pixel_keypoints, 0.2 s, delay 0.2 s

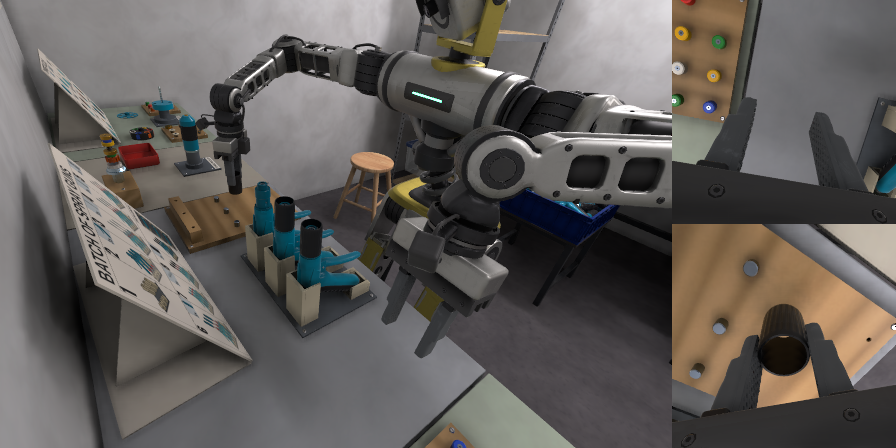R -277 -127 911, -8 83 56, 14 -55 83, 35. L 85 123 392, -29 87 40, -60 -49 63, 44. Base. Camera 497, 8 -83 -56

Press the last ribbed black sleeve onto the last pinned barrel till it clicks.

R399337381400416393406406388 L614526500 B500500500
